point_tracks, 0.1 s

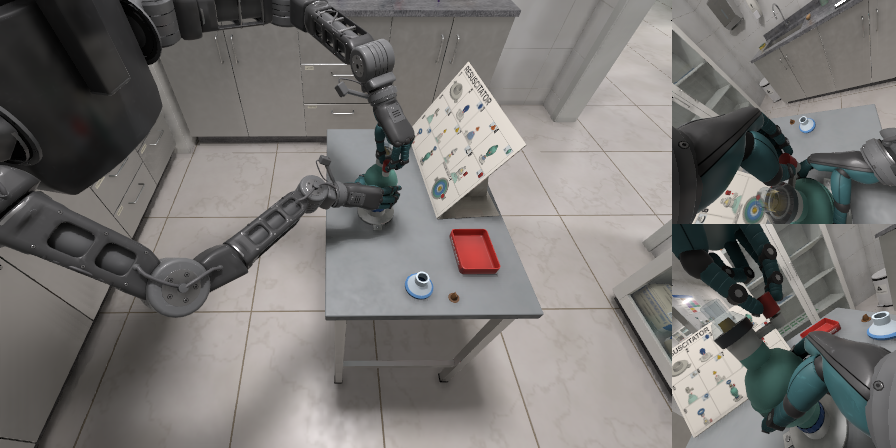R 121 -110 897, 47 -36 81, 86 40 -32, 86, tips 15 -5 125, 21 98 127, 4 94 126, -12 92 122. L 123 -146 778, -1 64 77, -58 -63 51, 13, tips 16 -31 124, 23 -59 125, 6 -59 125, -10 -40 60. Base. Camera 748, 0 -63 -78
0: (361.5, 195.5, 0.800)
1: (362.2, 176.0, 0.914)
2: (397.0, 190.1, 0.880)
3: (0.015, -0.005, 0.125)
4: (0.021, 0.098, 0.127)
5: (0.004, 0.094, 0.126)
6: (-0.012, 0.092, 0.122)
10: (394.2, 117.1, 0.685)
11: (382.2, 158.2, 0.786)
12: (391.3, 165.5, 0.769)
13: (0.016, -0.031, 0.124)
14: (0.023, -0.059, 0.125)
15: (0.006, -0.059, 0.125)
16: (-0.010, -0.040, 0.060)
base: (0.000, 0.000, 0.000)

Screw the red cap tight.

0: (361.4, 195.7, 0.801)
1: (364.3, 177.1, 0.912)
2: (394.3, 189.2, 0.883)
3: (0.014, 0.018, 0.127)
4: (0.021, 0.093, 0.128)
5: (0.004, 0.084, 0.125)
6: (-0.013, 0.088, 0.122)
10: (393.9, 117.3, 0.684)
11: (385.1, 159.4, 0.783)
12: (388.1, 164.7, 0.771)
13: (0.016, -0.046, 0.119)
14: (0.022, -0.050, 0.123)
15: (0.005, -0.052, 0.122)
16: (-0.010, -0.041, 0.058)
